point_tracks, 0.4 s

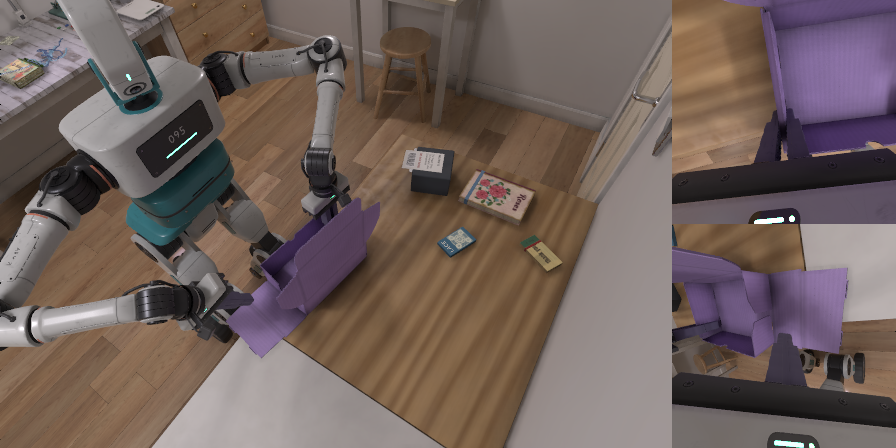R -215 181 969, 45 13 88, -65 72 23, 0. L -12 8 1134, 10 58 81, -68 64 -37, 9. Base. Camera 1728, -10 -58 -81
0: (209.4, 300.3, 0.863)
1: (248.1, 295.5, 0.967)
2: (243.1, 301.1, 0.972)
10: (325.9, 199.1, 1.037)
11: (327.4, 229.1, 1.129)
12: (334.3, 222.6, 1.139)
base: (0.000, 0.000, 0.000)

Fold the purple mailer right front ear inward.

0: (181.7, 329.8, 0.855)
1: (222.4, 323.9, 0.960)
2: (217.4, 329.8, 0.963)
10: (325.7, 200.8, 1.042)
11: (327.7, 230.1, 1.134)
12: (333.9, 224.2, 1.144)
